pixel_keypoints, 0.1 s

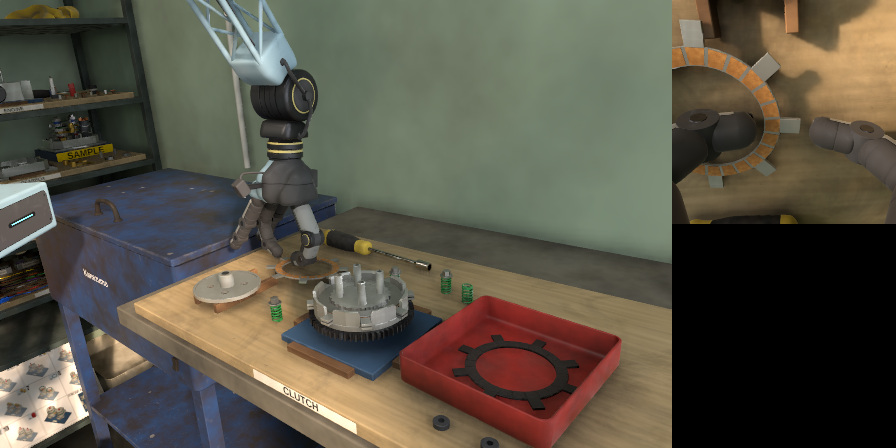R -86 61 902, -1 97 25, -67 -20 72, 36, tips 0 -31 158, 30 119 162, 0 28 160, -30 123 159. Camera 371, -7 -94 -32

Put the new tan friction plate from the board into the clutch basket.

R449450500459555503442546497t500505500i500506494m500495500r500503498
